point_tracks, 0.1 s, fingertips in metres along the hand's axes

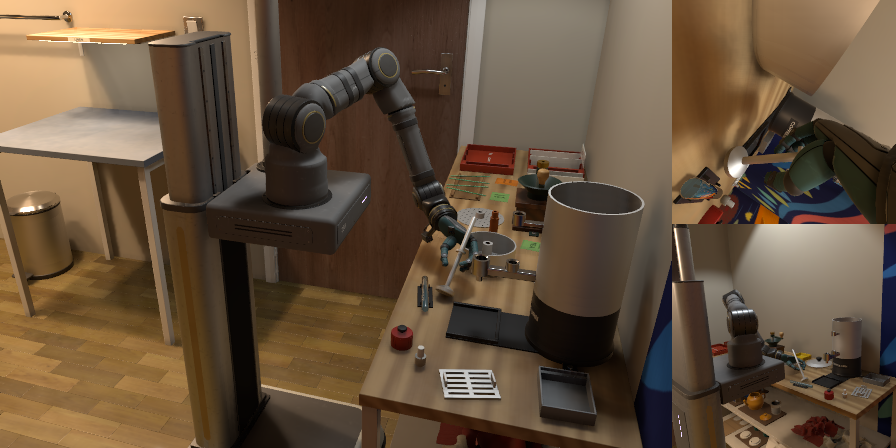R 250 83 1235, -37 67 -64, 92 15 -37, 23, tips 13 22 105, 20 57 105, 5 57 105. Base. Camera 661, -1 -91 -42
0: (466.1, 224.1, 1.312)
1: (443.3, 260.7, 1.242)
2: (463.6, 264.3, 1.227)
3 thumb: (0.013, 0.022, 0.105)
4 index: (0.020, 0.057, 0.105)
5 middle: (0.005, 0.057, 0.105)
base: (0.000, 0.000, 0.000)

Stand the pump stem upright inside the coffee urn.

0: (466.6, 221.2, 1.309)
1: (443.7, 261.5, 1.249)
2: (464.1, 265.0, 1.233)
3 thumb: (0.013, 0.021, 0.105)
4 index: (0.020, 0.058, 0.106)
